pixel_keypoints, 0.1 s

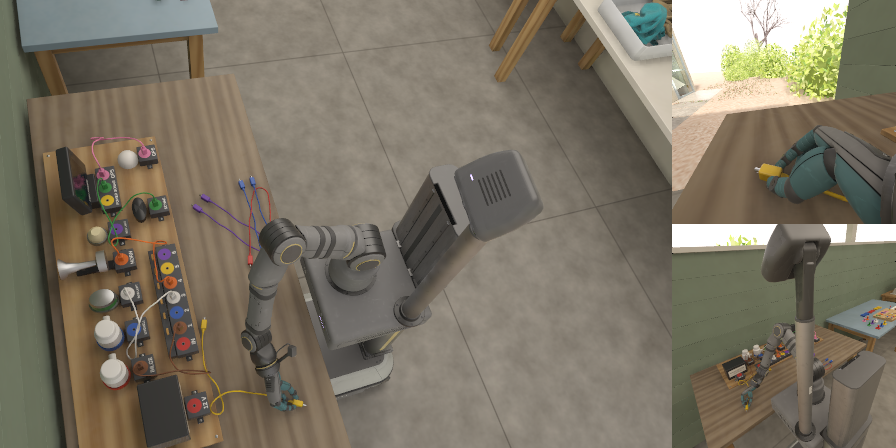R -113 477 1498, 58 52 62, -25 84 -47, 3, tips 13 27 104, 14 50 105, 5 36 61. Base. Camera 1556, 17 -46 -87

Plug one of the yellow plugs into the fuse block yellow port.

R430743496459761494458770497t502516495i502486494m500500497 B500500500
